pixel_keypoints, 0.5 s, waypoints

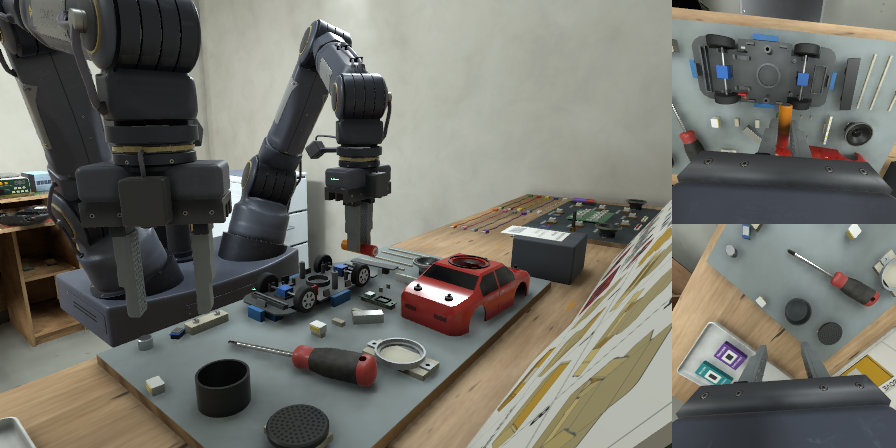R -147 67 386, 1 97 23, 100 -3 9, 48. L 37 28 699, 1 97 23, 66 -18 73, 16. Base. Camera 298, -1 -97 -23

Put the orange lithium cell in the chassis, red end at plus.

R320409499 L461435483468545476459550492 B500500500
